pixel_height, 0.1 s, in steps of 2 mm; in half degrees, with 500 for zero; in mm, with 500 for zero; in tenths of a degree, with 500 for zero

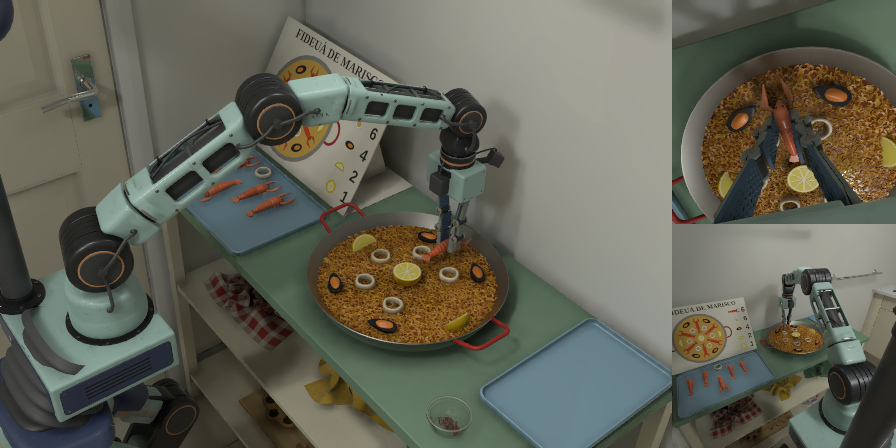R 220 1047 1303, 0 100 1, 60 1 -80, 18. Base. Camera 1898, 0 61 79, 100 0 0

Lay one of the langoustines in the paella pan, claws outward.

R449246415500500499496 B500500500
